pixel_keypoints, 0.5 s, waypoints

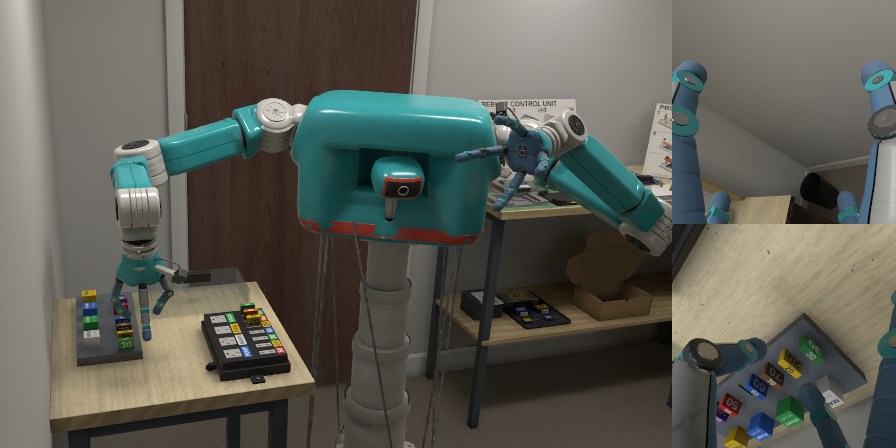R -358 160 1349, -10 88 47, -94 7 -32, 37, tips 0 -25 123, 93 0 111, 0 25 123, -96 0 109. L 265 -97 1188, -68 31 -67, -73 -21 65, 126, tips 0 73 123, 73 0 123, 0 -73 123, -73 0 123. Base. Camera 705, 5 -94 -33

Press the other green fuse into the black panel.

R288555495304636495276640496t500500500i503500497m500500500r499500499 L697383500 B500500500
